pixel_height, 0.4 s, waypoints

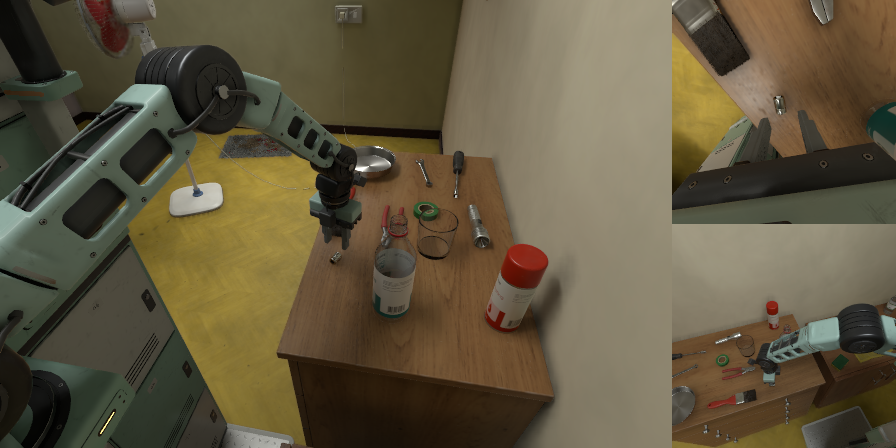R -18 603 661, 0 100 0, 86 0 -51, 39. Camera 679, -2 64 77, 100 3 0

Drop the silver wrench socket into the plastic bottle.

R337254015500513500500
